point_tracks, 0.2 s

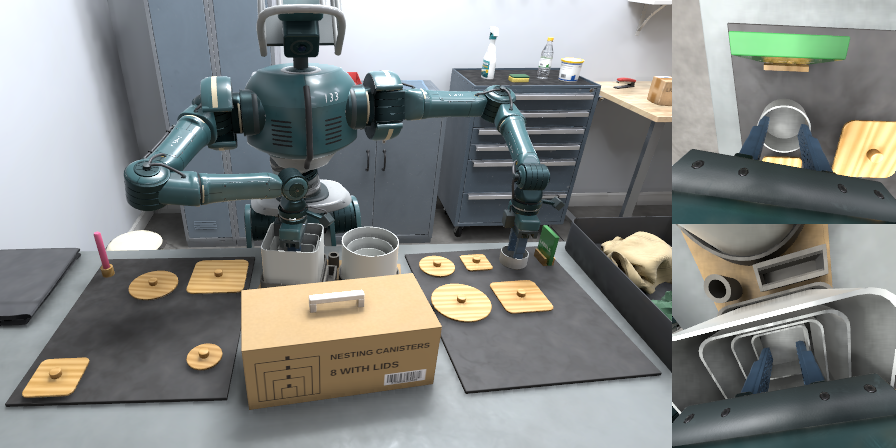R -101 92 1154, -1 87 49, -11 49 -87, 34. L 460 71 1203, 0 87 50, -7 49 -87, 41. Base. Camera 696, 0 -87 -49
0: (292.5, 217.7, 1.095)
1: (296.0, 254.4, 1.178)
2: (291.9, 266.6, 1.131)
10: (523.6, 209.3, 1.144)
11: (517.2, 257.2, 1.177)
12: (511.1, 244.2, 1.230)
base: (0.000, 0.000, 0.000)

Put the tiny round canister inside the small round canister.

0: (292.3, 213.5, 1.090)
1: (295.8, 250.7, 1.172)
2: (291.7, 262.8, 1.126)
10: (523.9, 205.7, 1.139)
11: (517.6, 254.2, 1.171)
12: (511.1, 240.7, 1.226)
